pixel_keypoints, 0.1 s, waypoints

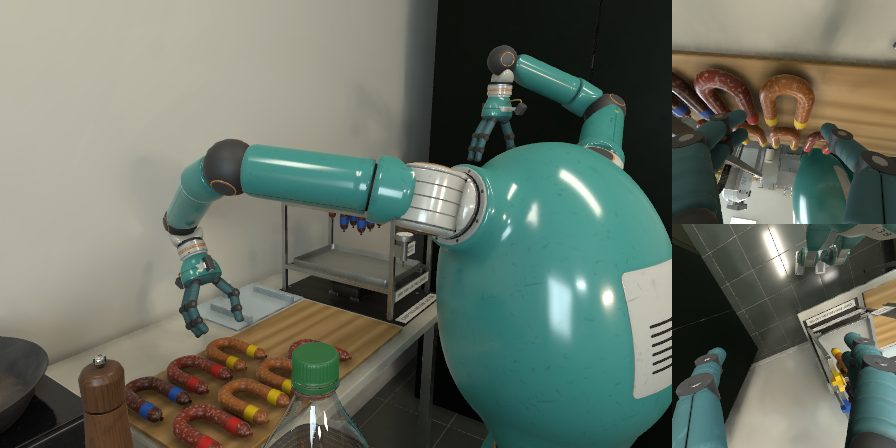R 415 -184 1235, -2 97 23, -83 11 -54, 126, tips 0 -75 146, 12 74 147, -12 74 147. L -241 201 971, 41 89 -20, 59 -9 80, 82, tips 0 50 146, 12 -49 147, -12 -49 147. Base. Camera 504, 1 -97 -23

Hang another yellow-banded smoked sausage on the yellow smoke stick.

R660325500673393500637396500i500500500 L364571501403640504362661500t500500500i500500500m500499500 B500500500
